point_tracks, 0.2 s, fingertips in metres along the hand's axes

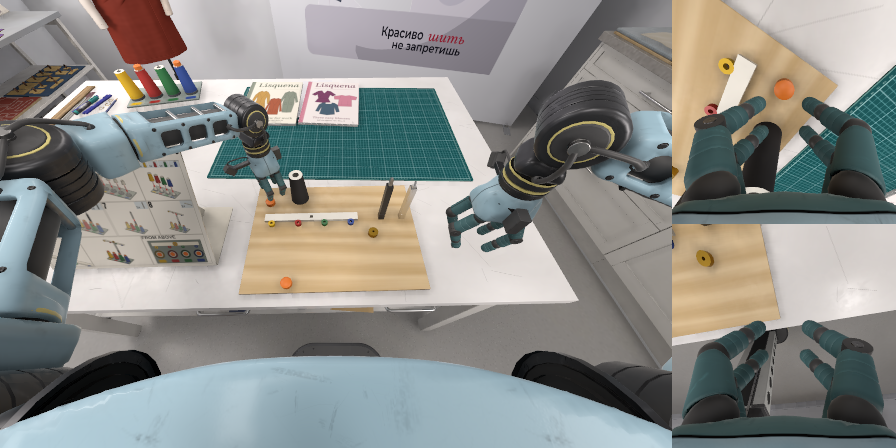R 250 22 416, -1 56 83, 99 13 -8, 37, tips 18 -26 131, 19 26 131, -19 26 131, -19 -26 131. L -184 -104 647, 0 54 84, -55 -70 45, 37, tips 18 26 131, 19 -27 131, -19 -26 131, -19 26 131. Base. Head 0 57. Camera 557, 0 -54 -84
0: (512.4, 190.9, 0.316)
1: (453.8, 232.8, 0.418)
2: (485.4, 236.8, 0.413)
3 thumb: (0.018, -0.026, 0.131)
4 index: (0.019, 0.026, 0.131)
5 middle: (-0.019, 0.026, 0.131)
6 ring: (-0.019, -0.026, 0.131)
10: (259.2, 154.0, 0.546)
11: (267.1, 181.1, 0.660)
12: (275.3, 193.5, 0.634)
13 thumb: (0.018, 0.026, 0.131)
14 index: (0.019, -0.027, 0.131)
15 middle: (-0.019, -0.026, 0.131)
16 ring: (-0.019, 0.026, 0.131)
base: (0.000, 0.000, 0.000)
head: (0.001, 1.000)

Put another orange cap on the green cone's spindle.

0: (512.6, 191.0, 0.316)
1: (453.8, 232.8, 0.418)
2: (485.6, 236.8, 0.413)
3 thumb: (0.018, -0.027, 0.132)
5 middle: (-0.019, 0.027, 0.131)
6 ring: (-0.019, -0.027, 0.131)
10: (259.8, 155.3, 0.549)
11: (267.6, 181.8, 0.663)
12: (275.8, 194.3, 0.638)
15 middle: (-0.019, -0.027, 0.131)
